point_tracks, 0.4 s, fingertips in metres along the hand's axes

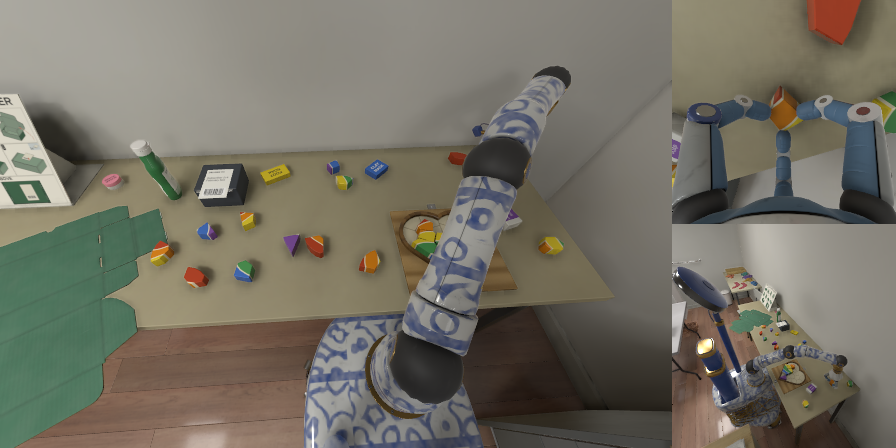R 471 -159 751, 0 59 81, 81 -47 34, 32, tips 0 -24 132, 21 12 133, -21 11 132. Base. Camera 536, 0 -59 -81
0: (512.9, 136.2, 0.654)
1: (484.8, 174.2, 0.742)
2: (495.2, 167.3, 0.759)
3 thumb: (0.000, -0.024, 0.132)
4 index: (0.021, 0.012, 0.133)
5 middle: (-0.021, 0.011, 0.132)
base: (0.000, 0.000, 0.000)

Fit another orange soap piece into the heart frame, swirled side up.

0: (516.1, 131.2, 0.641)
1: (488.6, 169.4, 0.731)
2: (496.3, 164.5, 0.744)
3 thumb: (0.000, -0.017, 0.128)
4 index: (0.009, 0.006, 0.126)
5 middle: (-0.009, 0.005, 0.125)
